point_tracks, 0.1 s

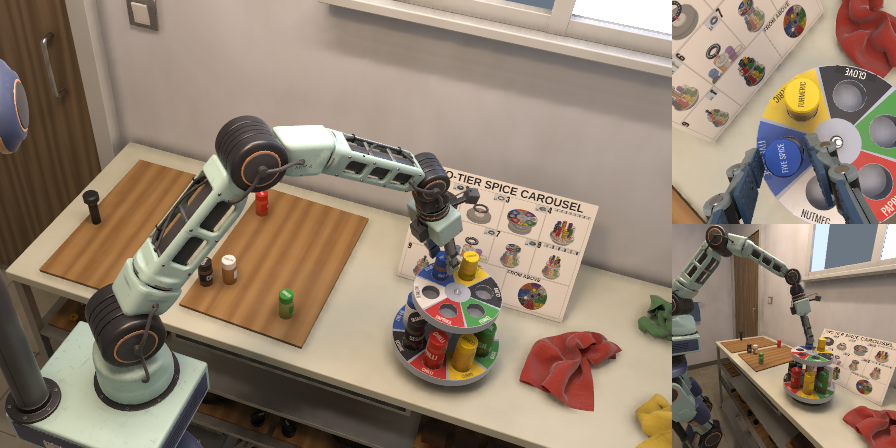R 227 71 1463, 23 56 80, 57 59 -57, 46. Base. Camera 1302, 6 -73 -68
0: (435.7, 225.1, 1.367)
1: (431.7, 247.0, 1.482)
2: (452.3, 266.1, 1.444)
base: (0.000, 0.000, 0.000)

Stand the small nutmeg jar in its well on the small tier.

0: (436.4, 222.1, 1.362)
1: (432.3, 244.3, 1.476)
2: (453.0, 263.4, 1.439)
